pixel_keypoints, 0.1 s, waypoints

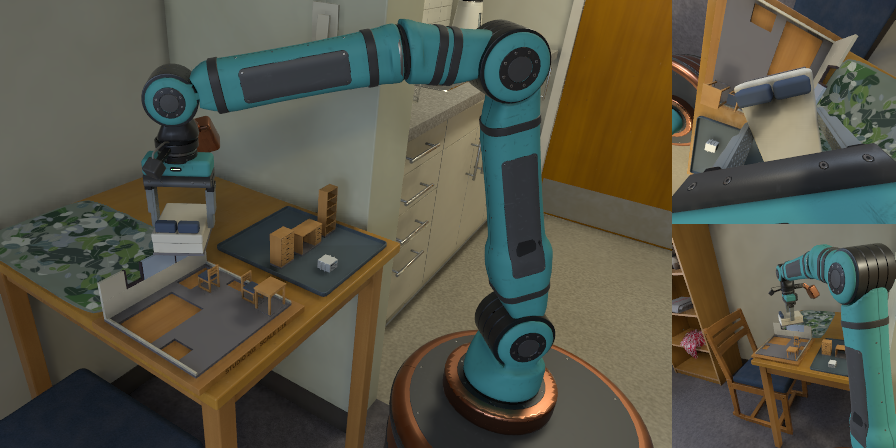R -271 -8 962, -6 88 48, -100 -2 -7, 85. Camera 1395, 5 -88 -48

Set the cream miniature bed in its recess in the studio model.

R326407466357513448311495487
